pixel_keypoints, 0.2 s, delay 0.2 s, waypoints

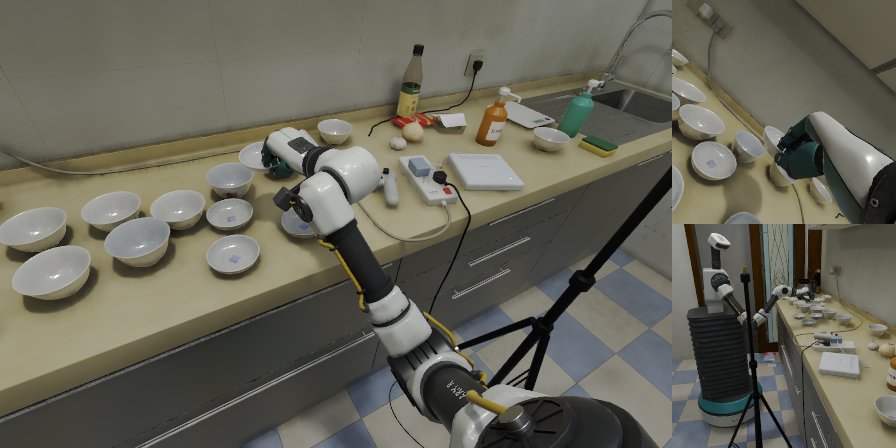R -126 -111 654, -42 22 88, -52 -85 -4, 0, tips 16 42 123, 21 55 126, 4 53 124, -12 56 121, -28 51 109. Base. Head -38 37. Camera 1383, 5 -75 -66

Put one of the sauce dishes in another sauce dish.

R453415480429459469420444460t501533482i498474487m501492495r501497499l500500500 E503500
